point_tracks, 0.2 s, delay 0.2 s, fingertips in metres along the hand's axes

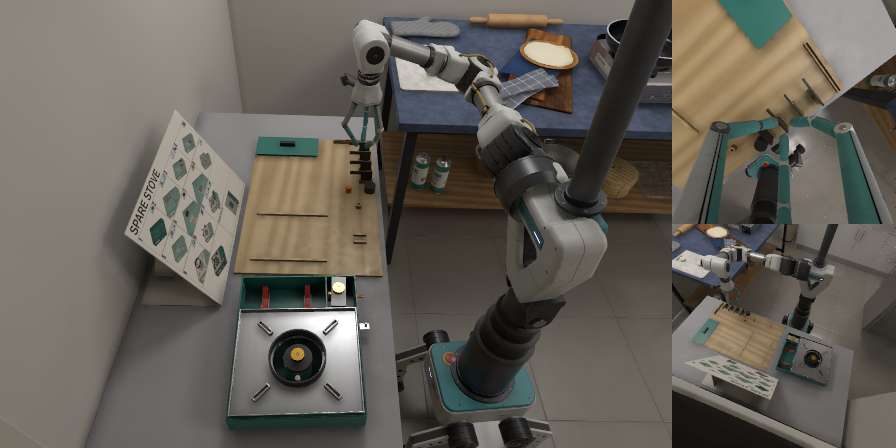R 78 -244 1356, -4 67 74, 94 -22 25, 22, tips 0 -17 199, 15 9 199, -15 9 199. Base. Camera 963, 4 -66 -75
0: (364.8, 106.2, 1.267)
1: (354.6, 142.1, 1.351)
2: (367.7, 139.6, 1.361)
3 thumb: (0.000, -0.017, 0.199)
4 index: (0.015, 0.009, 0.199)
5 middle: (-0.015, 0.009, 0.199)
base: (0.000, 0.000, 0.000)

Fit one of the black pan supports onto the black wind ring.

0: (368.8, 102.2, 1.339)
1: (359.5, 137.1, 1.421)
2: (370.9, 133.3, 1.436)
4 index: (0.015, 0.009, 0.200)
